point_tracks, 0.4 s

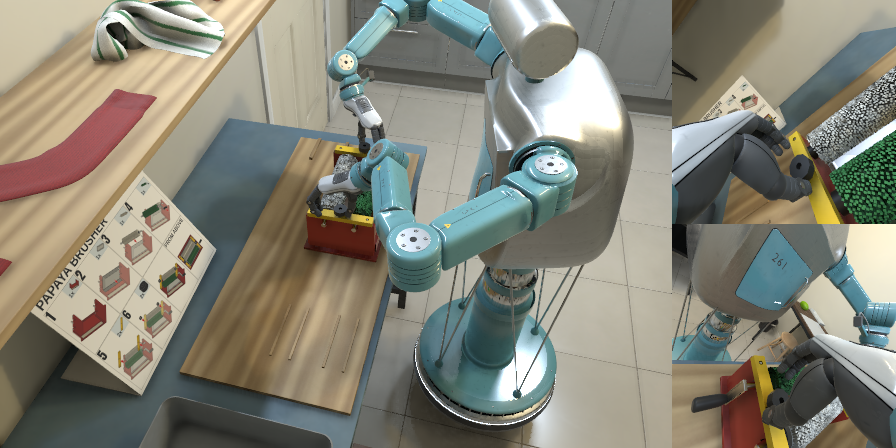R 94 -203 1493, 7 78 63, 48 52 -70, 52, tips 11 9 124, 22 76 125, 4 76 125. L -9 -31 1326, -9 68 72, 98 19 -6, 52, tips 20 -9 125, 21 -76 126, 4 -76 125. Base. Camera 1086, -2 -70 -71
0: (368.8, 105.4, 1.417)
1: (363.3, 140.7, 1.518)
2: (377.6, 152.3, 1.468)
3: (0.011, 0.009, 0.124)
4: (0.022, 0.076, 0.125)
5: (0.004, 0.076, 0.125)
10: (335.6, 171.9, 1.239)
11: (346.1, 212.9, 1.324)
12: (316.1, 207.1, 1.329)
13: (0.020, -0.009, 0.125)
14: (0.021, -0.076, 0.126)
15: (0.004, -0.076, 0.125)
base: (0.000, 0.000, 0.000)

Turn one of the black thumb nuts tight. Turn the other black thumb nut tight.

0: (372.9, 114.3, 1.392)
1: (368.4, 150.5, 1.489)
2: (381.0, 160.8, 1.445)
3: (0.018, 0.020, 0.125)
4: (0.021, 0.076, 0.125)
10: (320.5, 167.7, 1.252)
11: (330.1, 208.4, 1.337)
12: (303.6, 203.2, 1.341)
13: (0.011, -0.017, 0.124)
15: (0.004, -0.076, 0.124)
